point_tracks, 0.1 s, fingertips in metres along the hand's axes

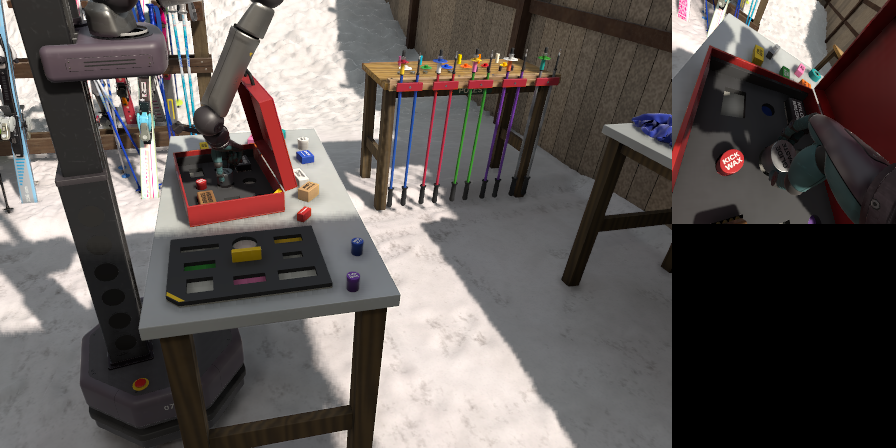R -330 -149 1442, -3 85 53, 15 -52 84, 41, tips 15 18 124, 24 73 126, 6 73 125, -10 43 56, -22 42 51. Base. Camera 1471, 3 -85 -52
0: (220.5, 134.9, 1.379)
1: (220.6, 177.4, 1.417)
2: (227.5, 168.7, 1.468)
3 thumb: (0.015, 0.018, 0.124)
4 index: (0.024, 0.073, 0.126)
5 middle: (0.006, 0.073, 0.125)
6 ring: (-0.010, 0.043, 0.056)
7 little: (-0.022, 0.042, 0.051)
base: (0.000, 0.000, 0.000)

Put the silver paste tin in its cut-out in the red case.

0: (221.5, 139.8, 1.385)
1: (221.8, 180.8, 1.430)
2: (227.0, 174.0, 1.468)
3 thumb: (0.017, 0.038, 0.120)
4 index: (0.023, 0.062, 0.124)
5 middle: (0.006, 0.064, 0.123)
6 ring: (-0.010, 0.044, 0.055)
7 little: (-0.021, 0.041, 0.051)
